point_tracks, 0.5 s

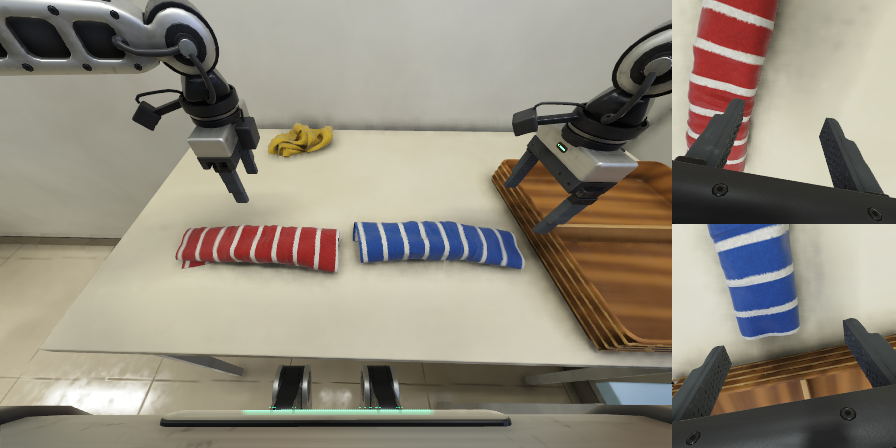R 331 -38 387, 0 62 79, 2 -79 62, 96. L -164 -78 409, 0 59 81, 0 -81 59, 65. Base. Head 0 52. Camera 402, 0 -62 -78
0: (587.9, 137.5, 0.293)
1: (545.1, 228.2, 0.351)
2: (511.0, 178.8, 0.423)
10: (217.0, 116.0, 0.312)
11: (250.4, 165.1, 0.434)
12: (239.2, 197.5, 0.384)
base: (0.000, 0.000, 0.000)
head: (-0.001, 0.900)

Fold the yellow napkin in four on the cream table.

0: (587.8, 137.7, 0.293)
1: (545.0, 228.3, 0.352)
2: (511.0, 178.9, 0.423)
10: (239.2, 76.1, 0.329)
11: (266.0, 128.5, 0.452)
12: (259.1, 155.7, 0.416)
